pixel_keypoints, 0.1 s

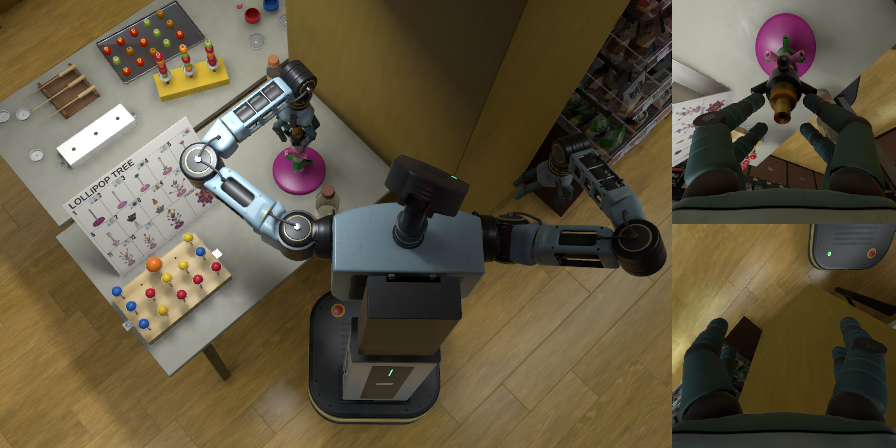R 533 -88 1834, -3 37 93, -100 -2 -2, 112, tips 19 -66 131, 19 66 131, -19 66 131, -19 -66 131. L -105 -234 1865, -8 49 87, 97 24 -5, 38, tips 19 27 131, 19 -27 131, -19 -27 131, -19 27 131. Base. Camera 1897, 3 -37 -93

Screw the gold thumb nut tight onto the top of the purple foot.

R719417500 L461322500474360504454371496t500500500i500500500m500500500r500500500 B500500500
